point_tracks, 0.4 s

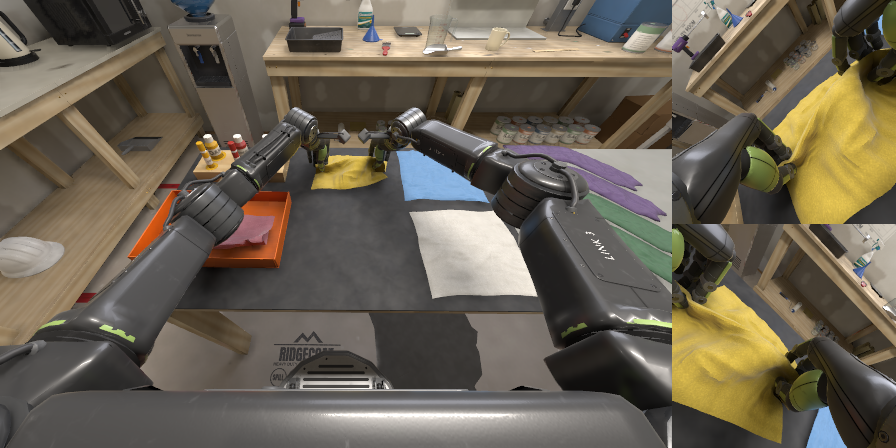R 132 -190 743, -3 61 79, -19 -78 59, 0, tips 19 49 119, 20 84 127, 4 44 124, -13 63 121, -27 65 109. L -43 -194 745, 1 60 80, -22 78 -58, 0, tips 16 -34 123, 22 -46 124, 5 -45 124, -12 -47 122, -28 -49 109. Base. Head 0 52. Camera 494, 0 -61 -79
0: (381.6, 131.9, 0.648)
1: (375.6, 167.5, 0.737)
2: (373.7, 163.7, 0.749)
3: (0.019, 0.049, 0.119)
4: (0.020, 0.084, 0.127)
5: (0.004, 0.044, 0.124)
6: (-0.013, 0.063, 0.121)
7: (-0.027, 0.065, 0.109)
10: (319.7, 131.3, 0.649)
11: (321.3, 166.6, 0.739)
12: (322.8, 162.9, 0.751)
13: (0.016, -0.034, 0.123)
14: (0.022, -0.046, 0.124)
15: (0.005, -0.045, 0.124)
16: (-0.012, -0.047, 0.122)
17: (-0.028, -0.049, 0.109)
base: (0.000, 0.000, 0.000)
head: (0.000, 0.909)

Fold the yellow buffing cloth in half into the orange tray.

0: (381.8, 130.3, 0.644)
1: (375.7, 166.2, 0.733)
2: (373.9, 162.4, 0.745)
3: (0.017, 0.050, 0.118)
5: (0.005, 0.041, 0.122)
7: (-0.027, 0.066, 0.109)
10: (319.9, 129.9, 0.645)
11: (321.4, 165.6, 0.735)
12: (322.9, 161.8, 0.747)
13: (0.017, -0.051, 0.118)
14: (0.020, -0.037, 0.120)
15: (0.004, -0.042, 0.123)
16: (-0.013, -0.048, 0.122)
head: (0.002, 0.909)
